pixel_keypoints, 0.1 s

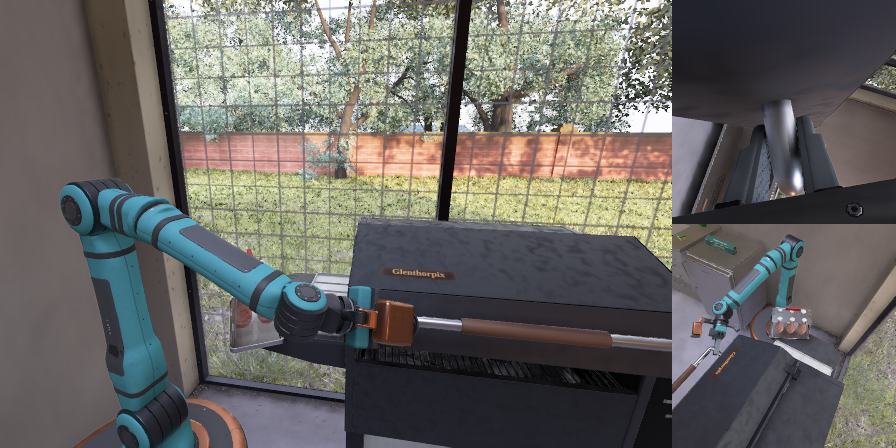R 141 198 625, 91 18 36, 9 -96 26, 21. Base. Camera 1380, 1 -96 -26

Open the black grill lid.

R515571452569602442570576451 B500500500
